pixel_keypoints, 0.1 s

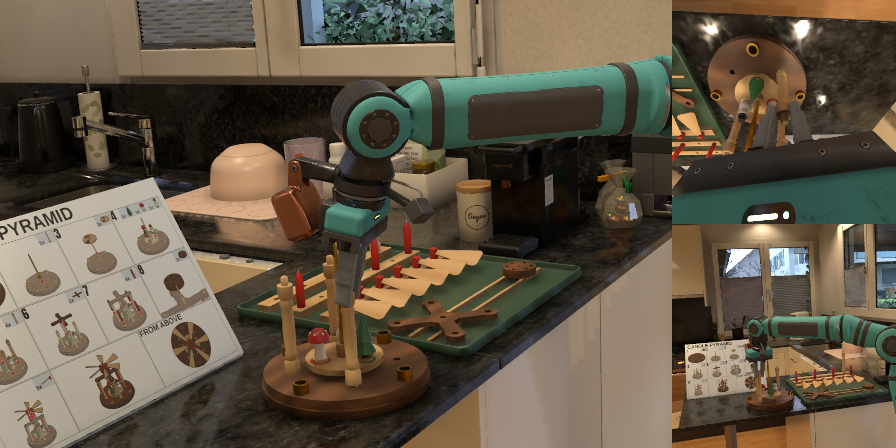R 15 86 1277, -12 94 32, -36 26 -90, 19. Camera 1469, -8 -97 -25

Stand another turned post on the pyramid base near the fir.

R523474501514603495508611508
